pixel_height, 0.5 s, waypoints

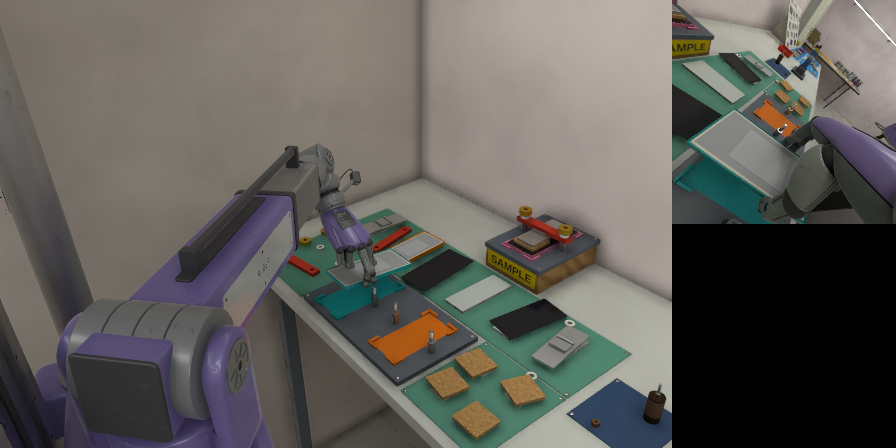R -3 683 994, 1 100 0, 54 -1 -84, 69, tips 15 4 123, 23 88 123, 6 88 123, -8 28 64, -17 31 56. Base. Camera 766, -3 50 87, 100 7 0

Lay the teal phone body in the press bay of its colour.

R347283049500499501486t504549486i498474499m500473494r500500499l501500501 B500500500
